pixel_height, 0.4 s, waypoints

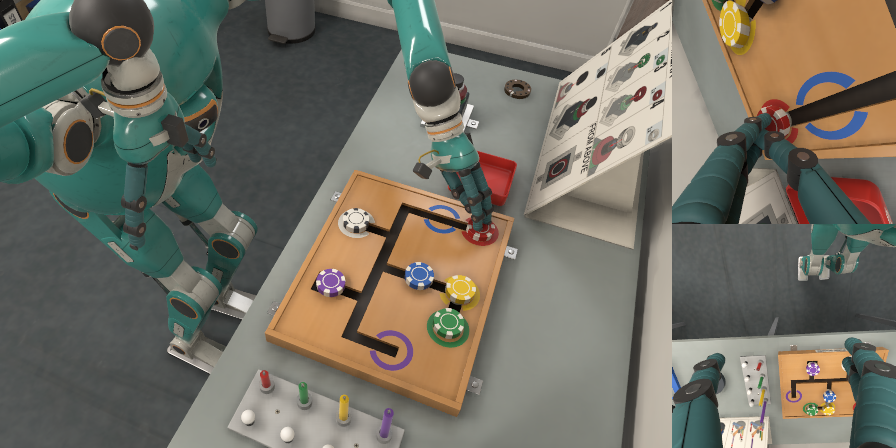R -204 522 459, 0 100 0, 38 0 92, 126, tips 0 -75 146, 12 74 147, -12 74 147. L 237 741 610, 35 82 -46, -49 58 65, 0, tips 0 -25 139, 12 -23 156, -12 -22 156. Camera 764, 0 79 62, 100 0 0

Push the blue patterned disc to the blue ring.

R170193243 L461212044500500500500t500492492i500507499m500506500
